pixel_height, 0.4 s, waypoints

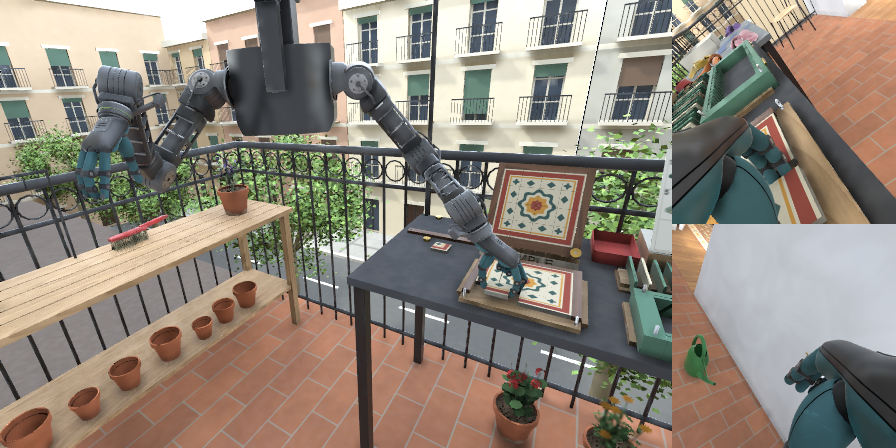R -461 158 693, 0 100 0, -8 0 -100, 96, tips 15 -12 123, 21 106 124, 4 106 125, -13 107 122. L 390 492 752, 2 100 1, -82 1 57, 50, tips 15 -14 124, 23 -79 125, 6 -79 125, -10 -43 55. Base. Camera 533, -2 36 93, 100 6 0

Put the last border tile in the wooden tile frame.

R120184375 L498289029499500499485t501483498i499509499m500508498r500500500
